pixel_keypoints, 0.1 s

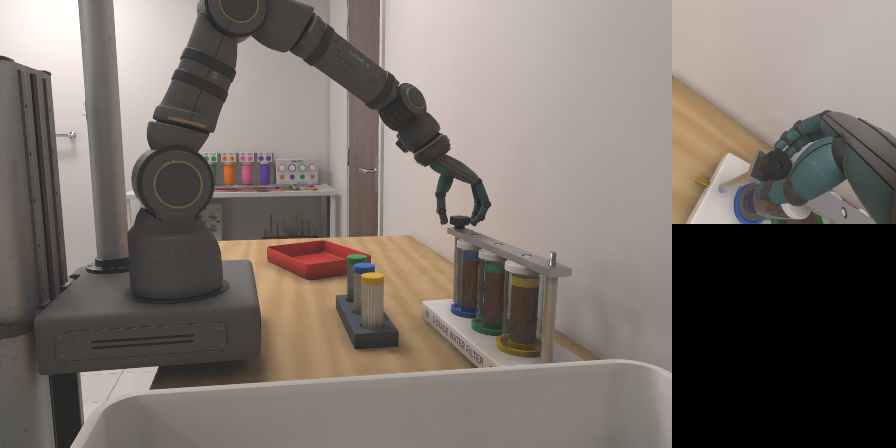R 215 -10 954, -1 99 17, 100 2 -4, 37, tips 13 14 105, 20 64 105, 5 64 105. Base. Camera 328, 0 -99 -16

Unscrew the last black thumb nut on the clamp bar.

R626387500609487513638491485t500500500i500500500m500499500 B500500500
